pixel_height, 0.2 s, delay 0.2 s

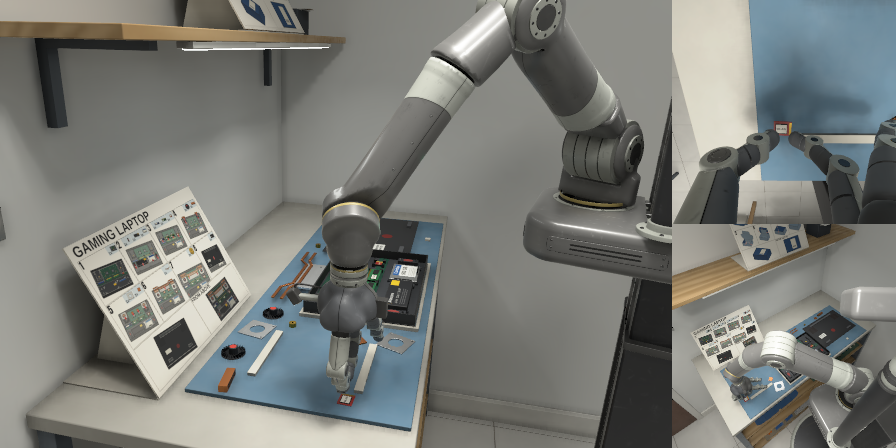R 28 535 789, 0 100 0, 28 0 96, 11, tips 0 -18 176, 30 122 159, 0 16 178, -30 125 157. Base. Camera 593, 1 32 95, 100 -2 0

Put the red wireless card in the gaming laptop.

R344379047499499500501t500500500i500503497m500501500r500500501 B500500500
